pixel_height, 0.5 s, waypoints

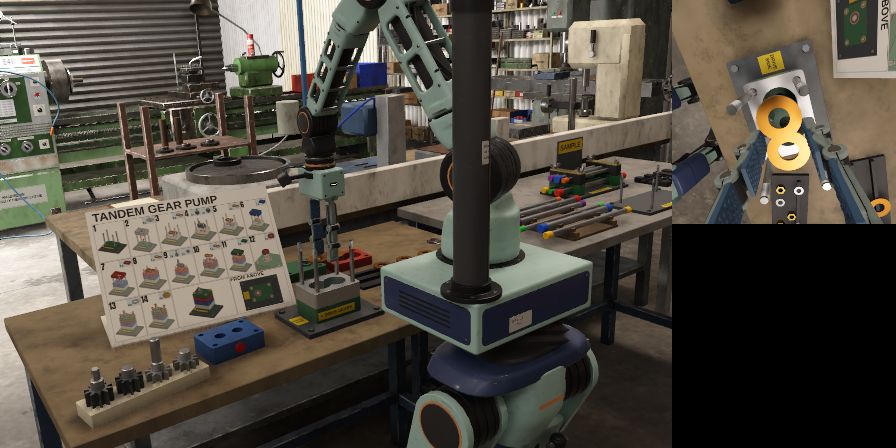R -47 449 1378, 0 100 0, -57 0 82, 43. Base. Camera 608, -1 27 96, 100 5 0

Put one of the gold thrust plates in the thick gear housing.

R326269110500500500496 B500500500
